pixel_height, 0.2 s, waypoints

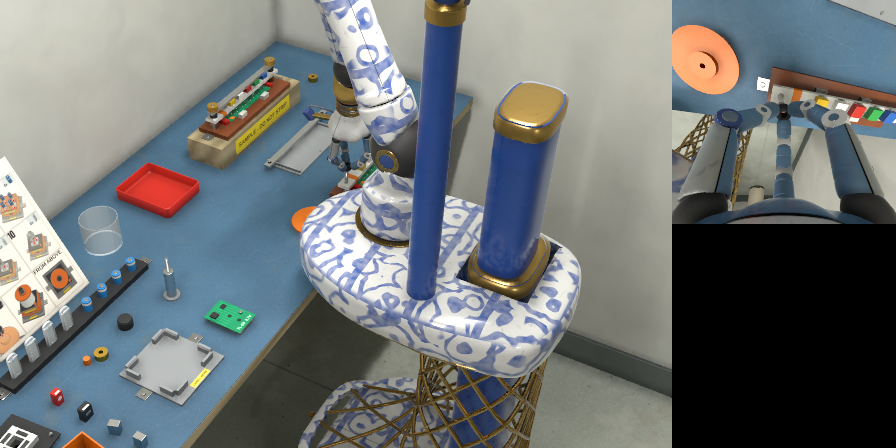R 30 1177 1612, -2 100 10, 72 -5 69, 12, tips 0 -15 146, 13 6 146, -11 6 146. Base. Camera 1275, 0 64 77, 100 0 0

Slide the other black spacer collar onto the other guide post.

R347164091500500501488t500508497i490494495m510495494 B500500500
